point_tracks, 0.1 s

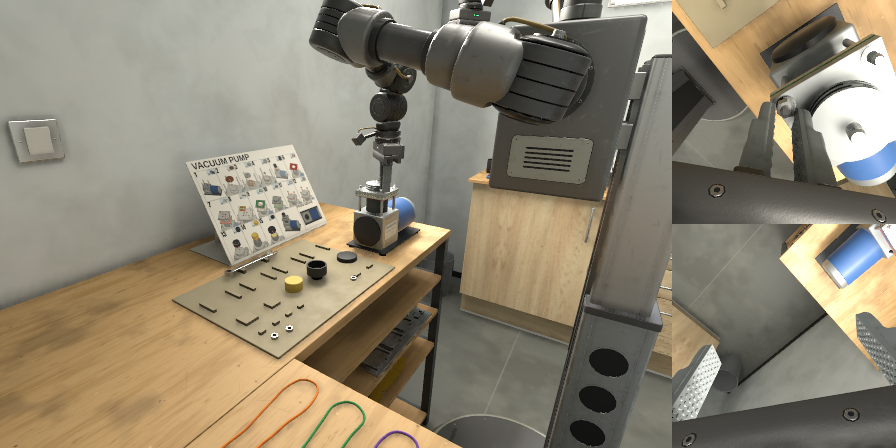R 376 -482 1080, -1 94 34, -91 13 -39, 110. L 134 -103 1021, 0 94 34, -16 -34 93, 15. Base. Camera 444, 0 -94 -34
0: (469.7, 10.2, 1.040)
1: (481.5, 57.9, 1.105)
2: (446.7, 56.1, 1.055)
10: (385.9, 141.2, 0.980)
11: (382.2, 184.1, 1.037)
12: (385.8, 187.2, 1.004)
base: (0.000, 0.000, 0.000)

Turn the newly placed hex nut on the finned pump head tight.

0: (469.8, 10.1, 1.040)
1: (481.6, 57.8, 1.105)
2: (446.7, 56.1, 1.055)
10: (385.6, 142.1, 0.980)
11: (381.8, 184.9, 1.037)
12: (385.4, 188.1, 1.005)
